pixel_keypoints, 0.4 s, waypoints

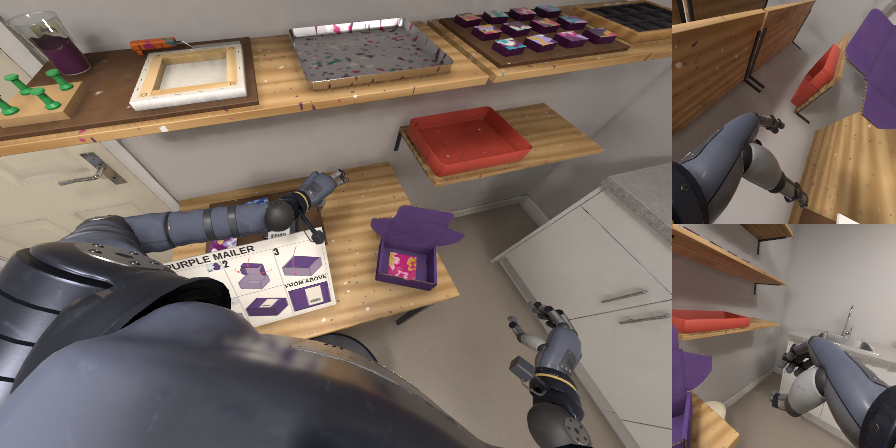R 435 209 524, 8 -22 97, 76 -61 -21, 37, tips 15 21 124, 21 73 126, 4 73 125, -12 74 122, -27 75 110. L -15 -94 694, 21 -3 98, -63 76 16, 96, tips 15 12 123, 24 -106 124, 7 -106 125, -10 -40 66, -21 -39 60. Base. Head 22 58. Camera 796, 0 -53 -85

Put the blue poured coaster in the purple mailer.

R734694500676642499696625502t500500500l500500500 L455431559459469539473420565t500500500i500499500m500501500r500500500l500500500 B500500500
